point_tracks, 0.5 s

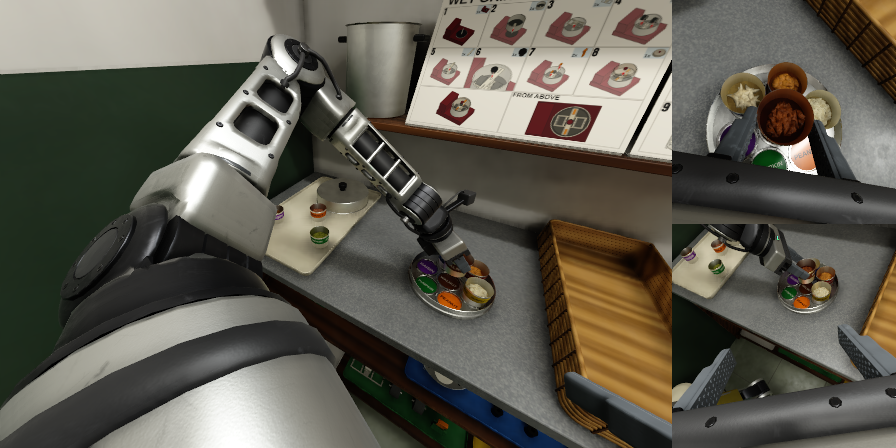R 251 126 176, -9 4 99, 99 -6 9, 110. L 280 78 523, 62 55 56, 16 61 -78, 55. Base. Camera 480, 0 -79 -61
0: (1370.1, 699.8, 0.057)
1: (580.6, 394.5, 0.170)
2: (722.8, 372.6, 0.182)
10: (435.8, 228.8, 0.456)
11: (464.8, 268.6, 0.493)
12: (446.2, 245.3, 0.552)
base: (0.000, 0.000, 0.000)

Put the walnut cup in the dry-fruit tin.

0: (1366.6, 697.6, 0.057)
1: (580.3, 394.2, 0.170)
2: (722.3, 372.3, 0.182)
10: (429.6, 244.4, 0.483)
11: (456.9, 279.9, 0.523)
12: (441.3, 258.3, 0.577)
